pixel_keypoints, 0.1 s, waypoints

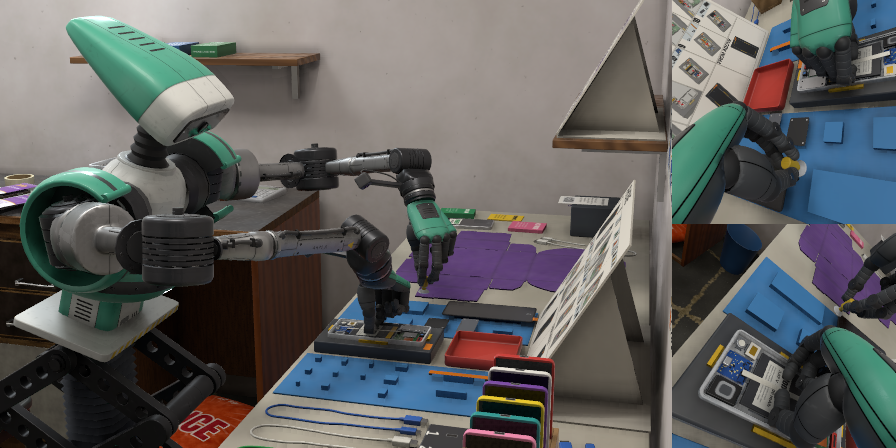R 68 184 1637, 2 97 25, 33 -24 91, 3, tips 18 34 106, 18 60 108, 6 43 74, -10 40 66, -22 39 59. L 161 96 1757, 2 97 25, -31 -23 92, 4, tips 15 -36 125, 24 -55 126, 5 -56 125, -10 -43 56, -22 -42 51. Base. Camera 614, -2 -97 -25

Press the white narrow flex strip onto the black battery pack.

R538559501537661502540656499t500499500i499500500m500500499r500499500l500500498 L587483499584575498588579501t501489497i498507497m500504498r500500501l500501501 B501500500
